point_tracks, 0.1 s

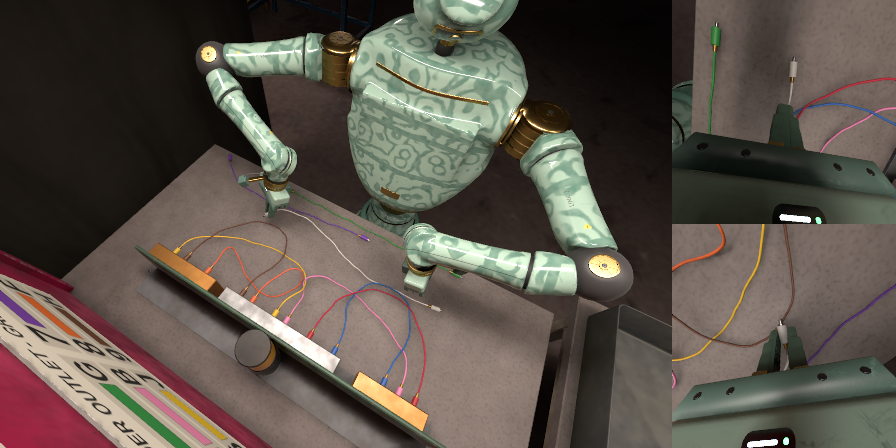R -202 -38 936, -27 61 74, -48 -76 45, 11. L 226 171 809, 20 61 77, -49 74 -46, 0. Base. Camera 842, 4 -52 -85
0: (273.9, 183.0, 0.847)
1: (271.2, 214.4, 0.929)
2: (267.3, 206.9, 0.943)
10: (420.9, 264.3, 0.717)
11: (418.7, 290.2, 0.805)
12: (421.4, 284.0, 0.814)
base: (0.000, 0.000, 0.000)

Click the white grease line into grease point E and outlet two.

0: (273.6, 182.3, 0.844)
1: (270.2, 212.5, 0.928)
2: (267.7, 207.7, 0.937)
10: (421.0, 264.2, 0.716)
11: (417.1, 294.1, 0.798)
12: (423.1, 280.2, 0.818)
